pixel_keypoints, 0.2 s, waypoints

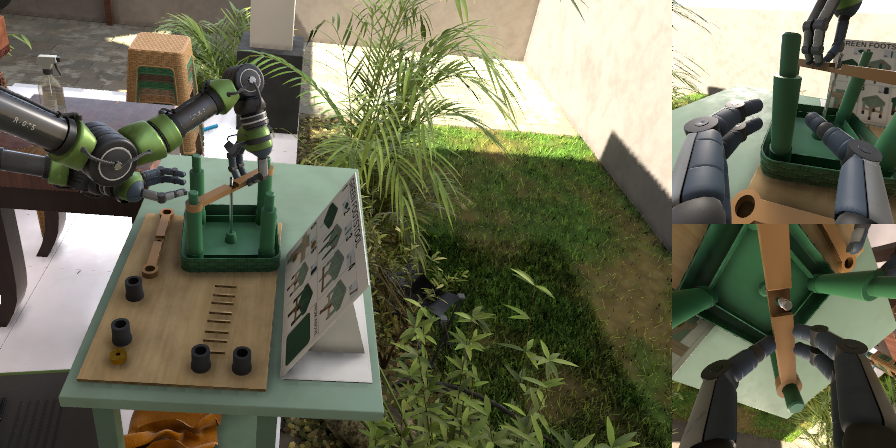R -215 -112 1501, -29 70 65, -75 -59 31, 15, tips 0 -15 144, 12 17 146, -12 17 146. L -384 -95 1548, 96 -5 26, 24 57 -79, 47, tips 0 32 145, 12 -31 147, -12 -31 147. Base. Camera 950, 10 -82 -56

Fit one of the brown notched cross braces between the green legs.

R419371501412434502406426499t500513495i500487495m500487495 L291438497343442500341423495t500495500i500505499m500505499 B500500500
